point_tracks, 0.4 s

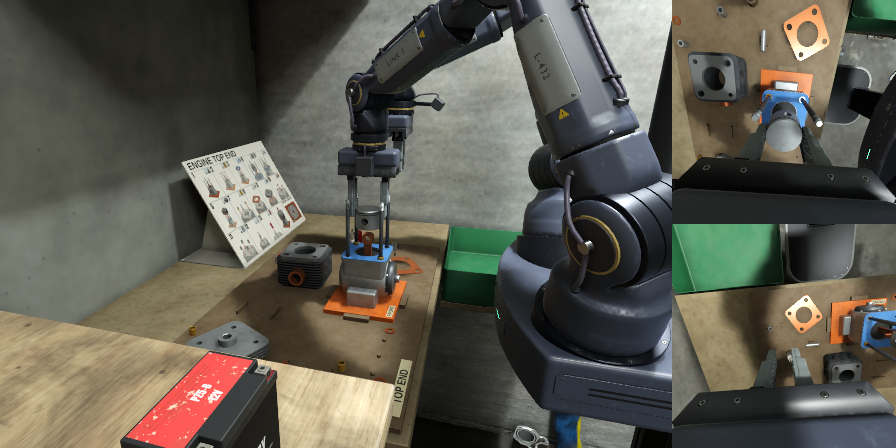R 153 -143 1045, 1 95 31, -30 30 -91, 21. L 64 -26 847, 1 95 31, 96 8 -28, 49. Base. Camera 1242, -1 -95 -31
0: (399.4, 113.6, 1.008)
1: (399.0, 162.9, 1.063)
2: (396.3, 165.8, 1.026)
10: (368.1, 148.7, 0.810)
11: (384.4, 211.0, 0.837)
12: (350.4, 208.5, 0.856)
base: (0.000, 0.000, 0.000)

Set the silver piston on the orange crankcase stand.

0: (399.4, 113.6, 1.008)
1: (399.1, 162.9, 1.063)
2: (396.4, 165.8, 1.026)
10: (367.9, 150.5, 0.810)
11: (381.4, 212.4, 0.840)
12: (353.0, 210.4, 0.855)
